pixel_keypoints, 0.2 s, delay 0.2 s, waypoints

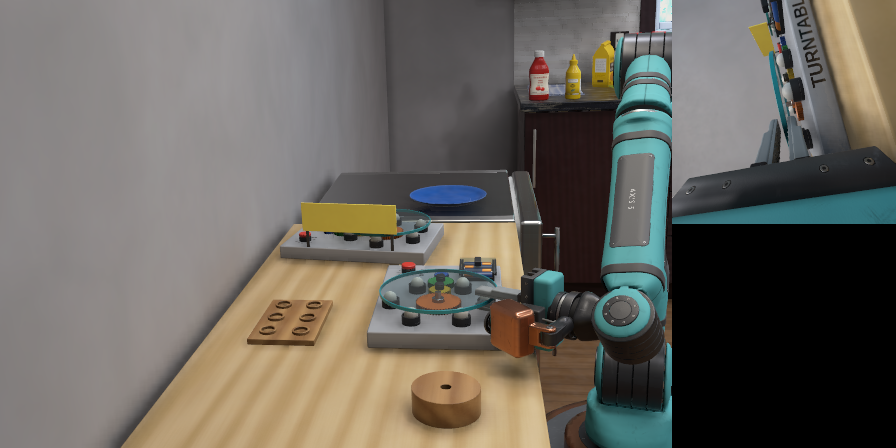R 232 116 1237, -77 -12 63, 7 96 27, 12. Camera 1392, -6 -96 -28

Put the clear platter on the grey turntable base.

R719631500647593499647625500
